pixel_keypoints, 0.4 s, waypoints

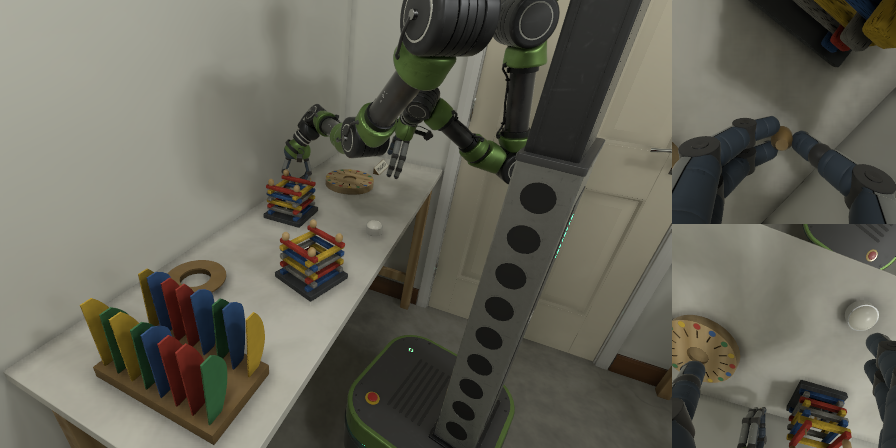R 175 -196 1181, -25 76 60, -6 60 -80, 126, tips 0 -76 145, 12 74 146, -12 75 146. L -138 -153 1349, -6 86 50, -99 -1 -11, 9, tips 0 15 145, 12 -12 146, -12 -12 147. Base. Camera 1381, 5 -87 -50

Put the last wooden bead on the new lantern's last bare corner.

R568353500553390500556423500t500501500i500500500m500500500 L473365419469419423476419422t500497499i500501500m500503499 B500500500
